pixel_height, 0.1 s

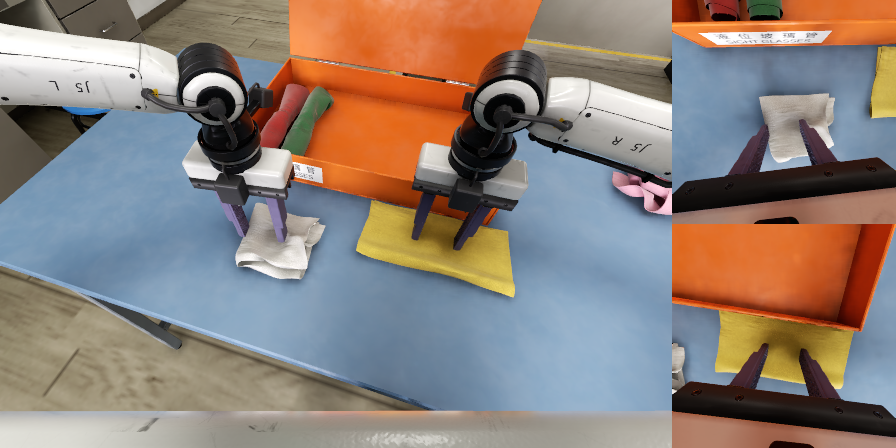R 169 438 283, 0 100 0, 96 0 -29, 58. L -123 435 293, 0 100 0, 99 0 -17, 56. Base. Head 0 55. Camera 460, 0 82 57, 100 0 0

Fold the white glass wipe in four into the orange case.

R436236018500500500500 L262230021 B500500500
